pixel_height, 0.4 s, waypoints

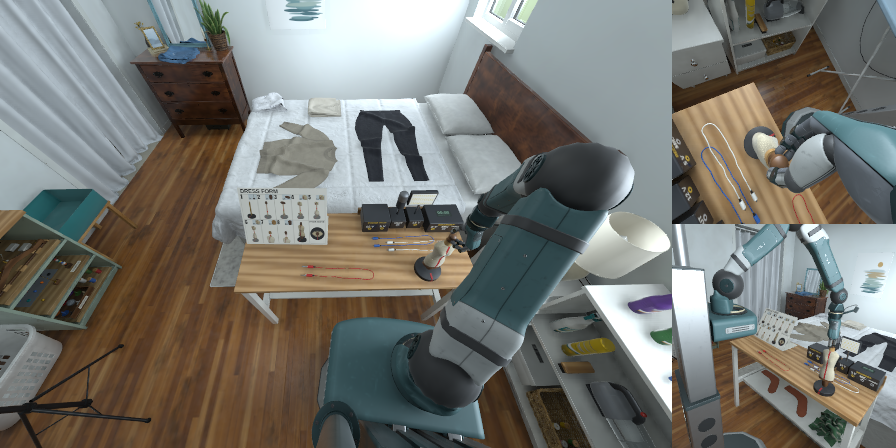R 448 715 451, -21 80 56, 28 60 -75, 20, tips 16 29 124, 21 63 125, 4 66 125. Base. Head 7 55. Camera 1019, 0 81 58, 100 0 0

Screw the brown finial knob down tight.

R453236303500573500485t500507498i499495499m500498500 B500500500
